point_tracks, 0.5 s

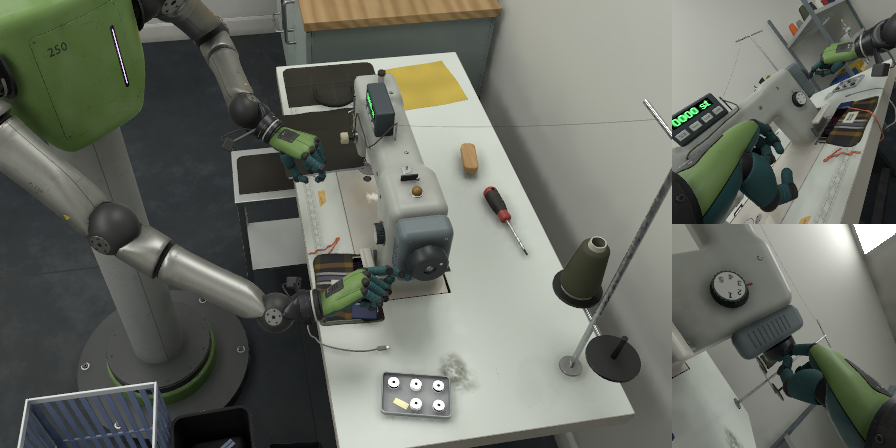R 109 145 1221, 90 38 22, 44 -82 -36, 0, tips 32 78 95, 36 94 125, 6 40 64, -10 37 59, -22 37 55. L -48 -92 1460, 43 77 47, -73 0 68, 12, tips 18 -28 107, 18 -66 108, 6 -44 74, -10 -40 66, -22 -39 59. Camera 1127, 1 -67 -74
0: (335.9, 277.4, 1.195)
1: (391.0, 305.1, 1.225)
2: (396.1, 296.7, 1.218)
3: (0.032, 0.078, 0.095)
4: (0.036, 0.094, 0.125)
5: (0.006, 0.040, 0.064)
6: (-0.010, 0.037, 0.059)
7: (-0.022, 0.037, 0.055)
10: (288.4, 137.1, 1.404)
11: (308.3, 182.2, 1.471)
12: (318.6, 181.6, 1.449)
13: (0.018, -0.028, 0.107)
14: (0.018, -0.066, 0.108)
15: (0.006, -0.044, 0.074)
16: (-0.010, -0.040, 0.066)
17: (-0.022, -0.039, 0.059)

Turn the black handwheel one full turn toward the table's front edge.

0: (337.9, 273.5, 1.193)
1: (393.5, 300.7, 1.223)
2: (398.5, 292.3, 1.215)
4: (0.033, 0.130, 0.110)
5: (0.005, 0.041, 0.063)
6: (-0.010, 0.038, 0.059)
10: (288.4, 137.1, 1.404)
11: (308.3, 182.2, 1.471)
12: (318.5, 181.6, 1.449)
13: (0.018, -0.027, 0.107)
17: (-0.021, -0.039, 0.059)
